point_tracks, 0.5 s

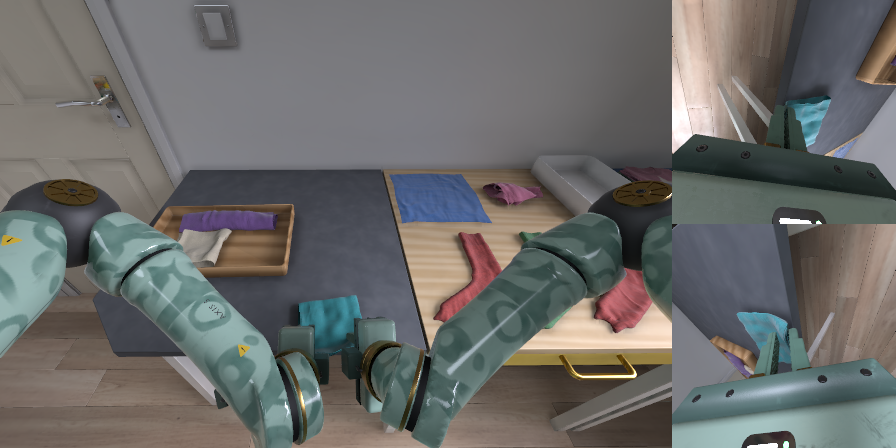R 31 211 473, -25 20 95, 2 98 -20, 16. L -55 224 472, 0 23 97, -1 -97 23, 3. Base. Head 0 42. Camera 501, 0 -74 -67
0: (381.3, 364.5, 0.359)
1: (352.6, 333.2, 0.476)
2: (353.2, 355.1, 0.469)
10: (293.3, 373.0, 0.356)
11: (303.5, 344.3, 0.475)
12: (303.3, 358.7, 0.470)
base: (0.000, 0.000, 0.000)
head: (-0.002, 0.733)

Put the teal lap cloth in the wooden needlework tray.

0: (381.5, 371.3, 0.358)
1: (352.8, 343.0, 0.473)
2: (353.2, 355.3, 0.469)
10: (293.2, 373.3, 0.357)
11: (303.3, 346.0, 0.476)
12: (303.1, 358.5, 0.471)
